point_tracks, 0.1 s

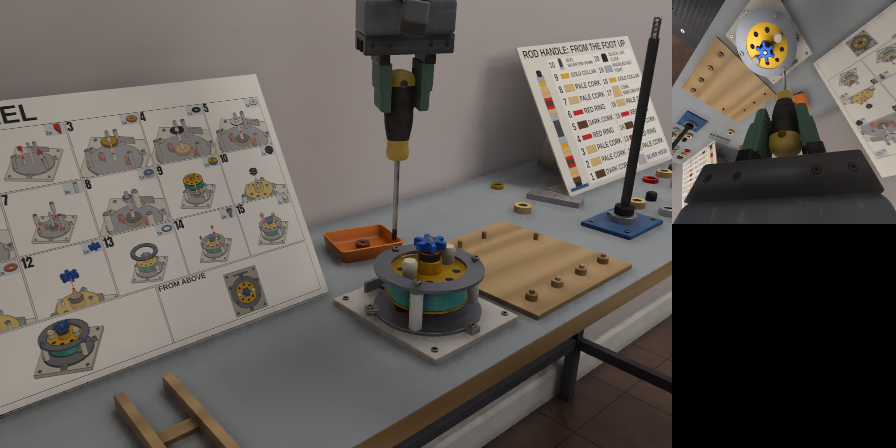R 72 -140 667, 0 91 41, -99 7 -15, 31. Base. Camera 1119, -1 -93 -36
0: (405.2, -20.3, 0.618)
1: (422.5, 95.6, 0.671)
2: (377.7, 97.5, 0.663)
base: (0.000, 0.000, 0.000)

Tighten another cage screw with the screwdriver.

0: (408.2, -29.9, 0.611)
1: (415.4, 87.1, 0.671)
2: (385.8, 90.8, 0.650)
